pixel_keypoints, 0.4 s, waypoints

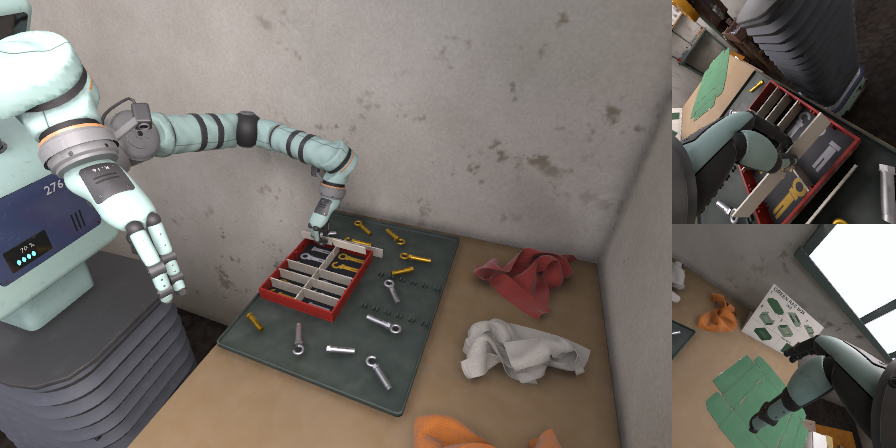R -191 44 409, 4 83 55, 68 38 -62, 81, tips 13 -10 103, 18 89 104, 3 90 105. L -30 35 975, 14 69 70, 52 -66 54, 0, tips 13 -34 105, 20 -46 105, 6 -44 105. Camera 1439, -4 -83 -56

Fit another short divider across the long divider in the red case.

R277405500 L478471507489519504485527504t500494498i499503499m500503498
